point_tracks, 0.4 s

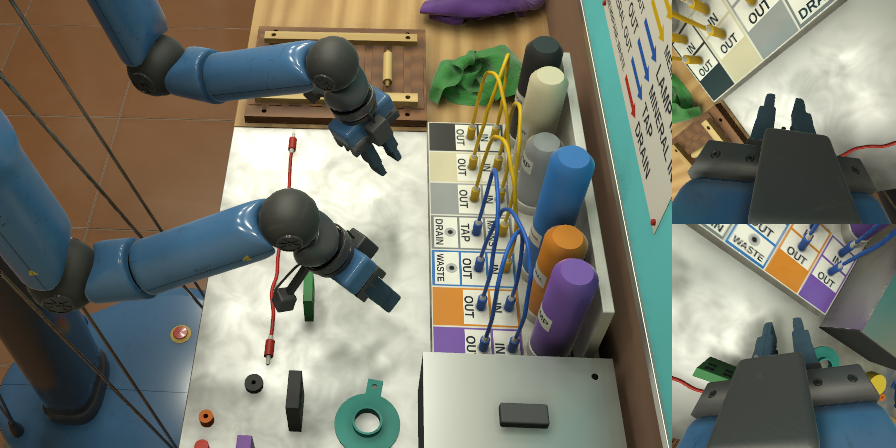R 64 99 1186, 54 47 70, 58 40 -71, 24. L 78 -104 1354, 37 54 75, -70 69 -15, 24. Base. Camera 1111, -2 -61 -79
0: (334.3, 255.9, 1.102)
1: (371.0, 286.7, 1.202)
2: (390.4, 301.0, 1.170)
10: (357.3, 110.0, 1.264)
11: (374.1, 167.7, 1.351)
12: (393.2, 149.0, 1.358)
base: (0.000, 0.000, 0.000)

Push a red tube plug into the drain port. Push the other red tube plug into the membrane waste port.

0: (297.5, 248.7, 1.100)
1: (313.4, 299.1, 1.195)
2: (338.6, 307.5, 1.171)
10: (320.9, 95.4, 1.285)
11: (325.9, 140.0, 1.393)
12: (349.3, 127.0, 1.393)
